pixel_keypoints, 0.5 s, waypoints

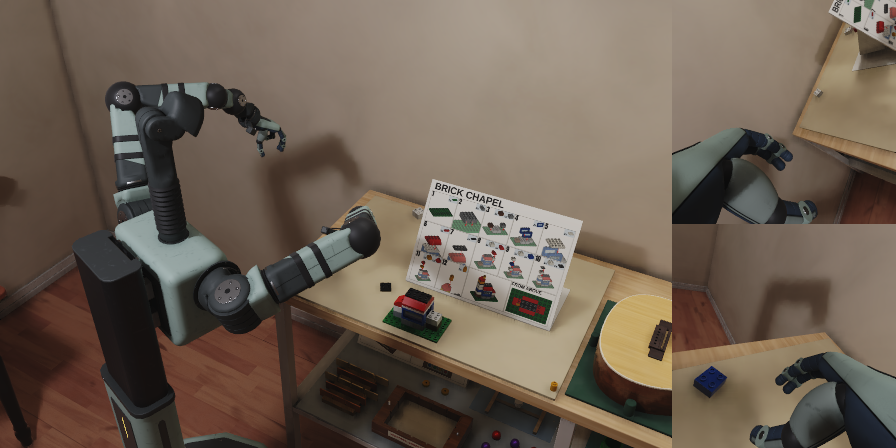R 10 76 2004, -28 77 57, 6 -58 81, 46, tips 13 10 104, 20 68 105, 5 69 105, -8 33 55. L -185 -211 2033, 2 81 58, -81 35 -46, 45, tips 13 -10 104, 20 -68 105, 5 -68 105, -8 -34 56. Base. Camera 1335, -2 -81 -58

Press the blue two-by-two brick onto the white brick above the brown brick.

R489497522477558519477535522t500501500i500501500m500501500r500500499 L432332500424395499446383501t500501500i500499500m500500500r500499499 B500500500
